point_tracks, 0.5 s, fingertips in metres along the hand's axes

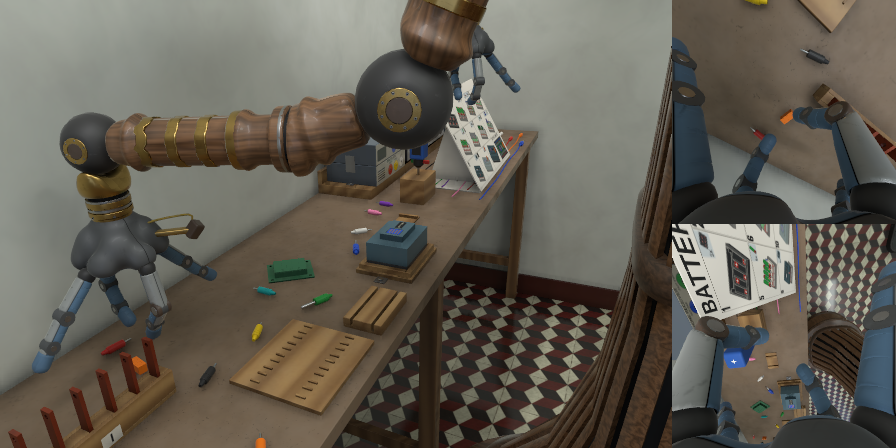R 340 -333 1356, 5 92 38, 18 37 -91, 63, tips 0 -42 173, 143 0 160, 0 41 173, -145 0 159. L -304 152 797, 7 92 39, 80 19 -57, 42, tips 0 31 179, 144 0 160, 0 -31 179, -146 0 157. Base. Camera 513, -5 -92 -39
0: (466.1, 49.1, 1.310)
1: (457.6, 94.7, 1.394)
2: (470.5, 99.3, 1.318)
3 thumb: (0.000, -0.042, 0.173)
4 index: (0.143, 0.000, 0.160)
5 middle: (0.000, 0.041, 0.173)
6 ring: (-0.145, 0.000, 0.159)
10: (121.1, 251.4, 0.750)
11: (150.9, 326.8, 0.779)
12: (127.6, 315.0, 0.814)
13 thumb: (0.000, 0.031, 0.179)
14 index: (0.144, 0.000, 0.160)
15 middle: (0.000, -0.031, 0.179)
16 ring: (-0.146, 0.000, 0.157)
base: (0.000, 0.000, 0.000)

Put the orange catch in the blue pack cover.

0: (466.1, 49.2, 1.310)
1: (457.5, 94.7, 1.394)
2: (470.6, 99.4, 1.317)
4 index: (0.146, 0.000, 0.157)
5 middle: (0.000, 0.042, 0.173)
6 ring: (-0.146, 0.000, 0.157)
10: (113.6, 269.8, 0.750)
11: (143.9, 343.9, 0.781)
12: (117.7, 333.1, 0.812)
14 index: (0.147, 0.000, 0.157)
16 ring: (-0.147, 0.000, 0.158)
